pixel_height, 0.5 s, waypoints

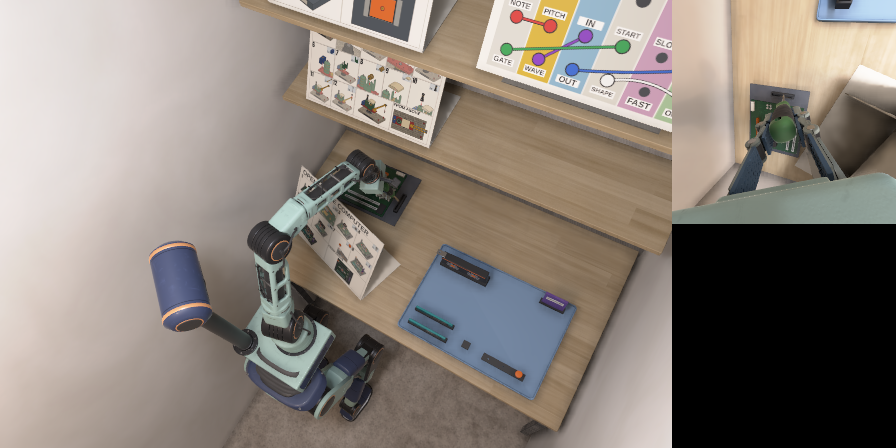R -140 1572 846, 16 97 20, -17 23 -96, 31. Base. Camera 1800, -18 89 42, 98 19 0

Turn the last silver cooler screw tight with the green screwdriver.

R382184226482395479493 B500500500
